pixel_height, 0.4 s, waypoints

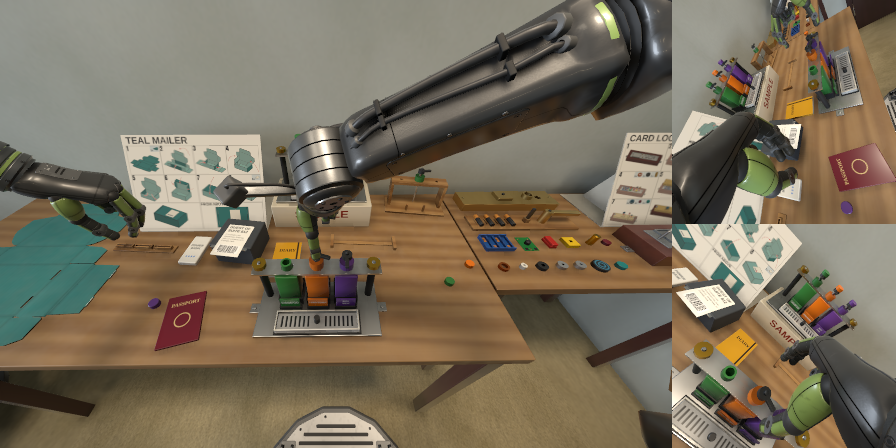R -44 308 300, 1 100 0, -19 0 98, 83, tips 15 -1 124, 24 95 126, 6 98 125, -10 40 66, -21 40 59. L -396 293 295, 0 100 0, -88 1 -47, 14, tips 15 -32 124, 23 -61 126, 7 -61 125, -10 -40 66, -21 -39 59. Base. Head 0 43. Camera 531, 0 68 73, 100 0 0

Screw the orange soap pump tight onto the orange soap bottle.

R315255161500500500463t500518500i500481500m500481500r500500500l499500500 L122230238500500500501t500500500i500499500m500499499r500500500l500500500 B500500500 E500500
